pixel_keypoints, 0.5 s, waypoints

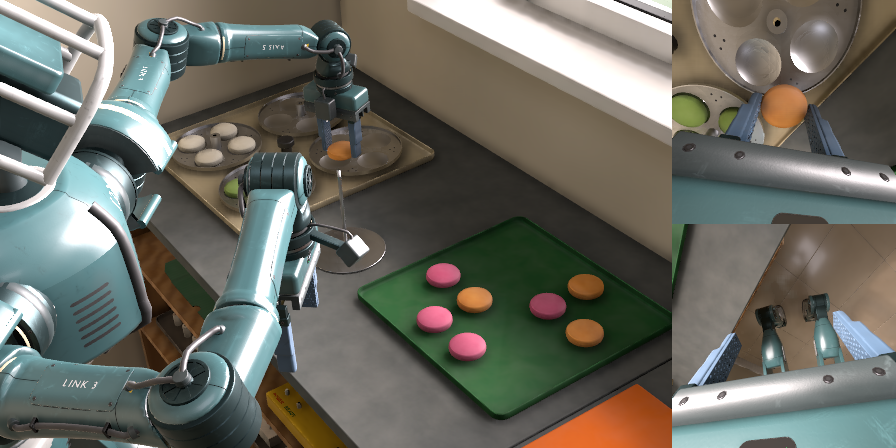R -45 125 1317, 9 83 56, -19 56 -80, 110. L 10 -141 2005, 10 83 55, 83 24 -51, 52. Base. Camera 1824, -9 -83 -55

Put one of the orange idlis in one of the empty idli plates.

R451532500 L489285521511376522480366519 B500500500
